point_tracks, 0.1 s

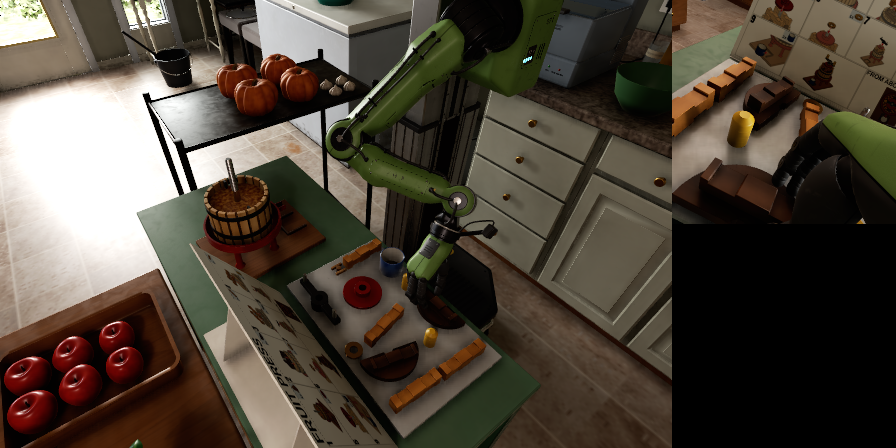R 210 161 890, 14 82 55, -82 41 -40, 33, tips 15 23 124, 24 71 126, 6 71 125, -10 40 66. Base. Camera 771, -2 -73 -68
0: (428.3, 253.1, 0.824)
1: (437.3, 289.3, 0.901)
2: (420.3, 300.7, 0.880)
3: (0.015, 0.023, 0.124)
4: (0.024, 0.071, 0.126)
5: (0.006, 0.071, 0.125)
6: (-0.010, 0.040, 0.066)
base: (0.000, 0.000, 0.000)

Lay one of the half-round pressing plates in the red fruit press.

0: (427.7, 253.4, 0.825)
1: (437.2, 289.5, 0.902)
2: (420.1, 301.0, 0.881)
3: (0.015, 0.023, 0.125)
